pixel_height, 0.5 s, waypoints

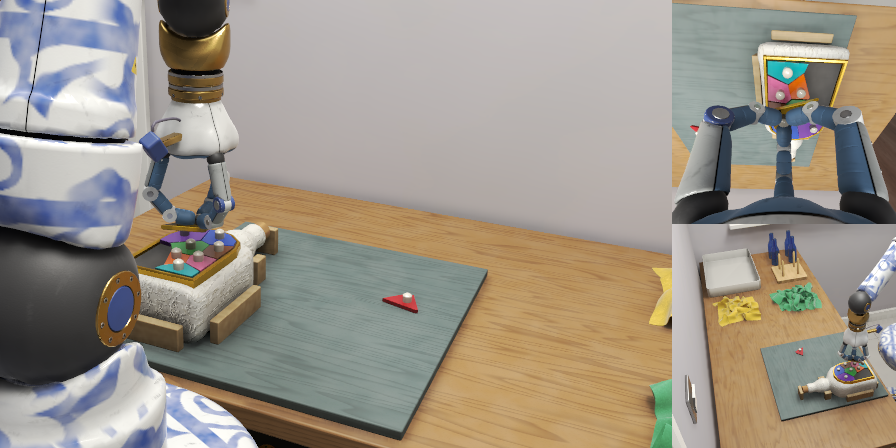R -145 323 806, 0 100 -1, -65 0 76, 7, tips 0 -12 132, 10 6 132, -10 6 132. Base. Camera 456, 2 36 93, 100 -5 0

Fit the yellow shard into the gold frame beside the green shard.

R158233114500436501493t500505496i494497496m507495495 B500500500
